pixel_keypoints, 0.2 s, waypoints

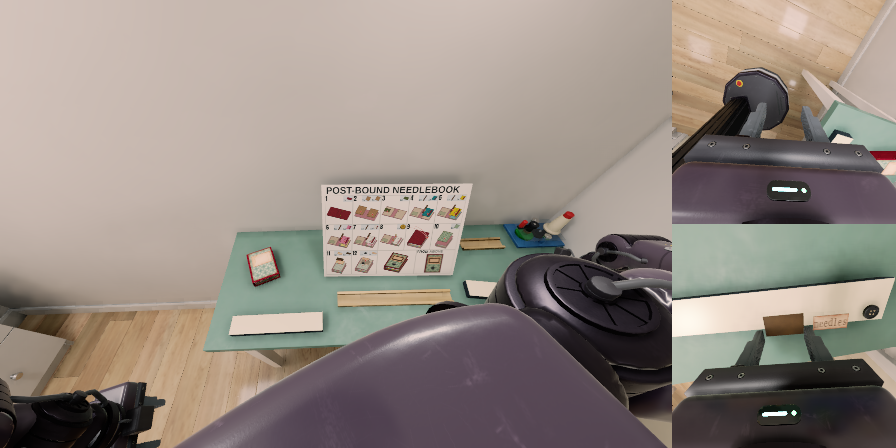R 577 230 648, 0 62 79, 99 8 -6, 57. L -344 377 422, 0 62 78, -30 -75 59, 50. Base. Head -29 52. Camera 1484, 0 -62 -78

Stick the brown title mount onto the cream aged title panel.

R731593500685615499709619500 L266805500321763500315833500 B500500500 E501500
